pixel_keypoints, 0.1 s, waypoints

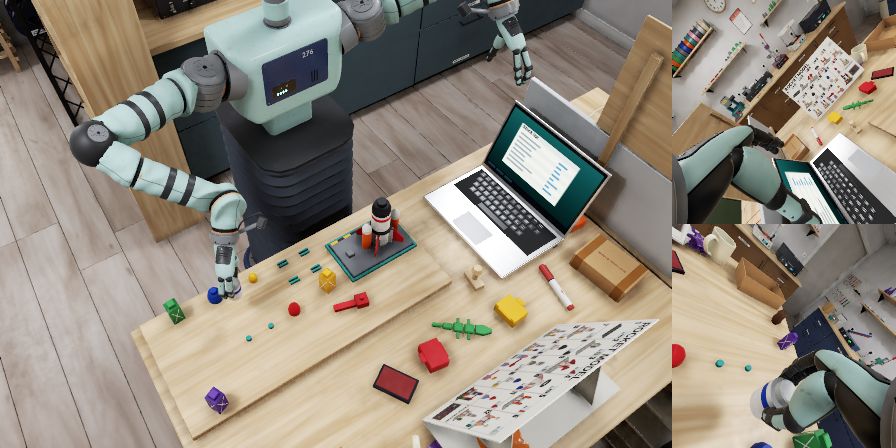R -240 142 1304, 1 63 78, -13 77 -62, 31, tips 13 18 104, 18 62 105, 4 61 105. L 382 -350 1272, 2 60 80, -56 -66 50, 81, tips 13 10 103, 18 -89 104, 3 -90 105. Base. Camera 1254, -2 -60 -80

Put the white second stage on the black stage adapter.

R411519497418556494418576501t501514497i499491498m500495499 L679198500651251500683286500 B500501500
